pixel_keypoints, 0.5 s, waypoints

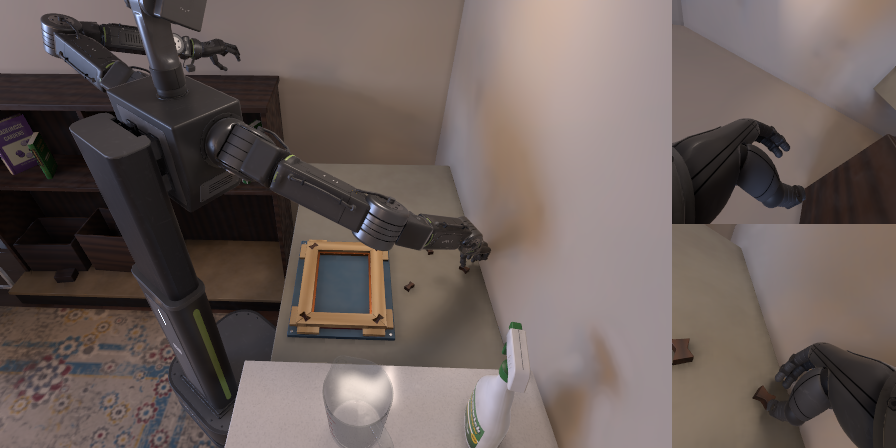R 382 106 1154, 1 74 68, 76 -44 47, 22, tips 13 22 104, 20 56 105, 5 57 105, -9 34 55, -18 33 50. L -368 -565 1397, 41 26 87, -80 56 21, 45, tips 12 -10 104, 20 -68 105, 5 -68 105, -9 -33 56, -18 -33 50. Base. Camera 881, -1 -75 -66

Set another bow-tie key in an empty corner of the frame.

R636517519624565519631558515t500500500i500500500m500500500l500500500 L371225500388268500402250500t500500500i500500500m500500500r500500500l500500500 B500500500
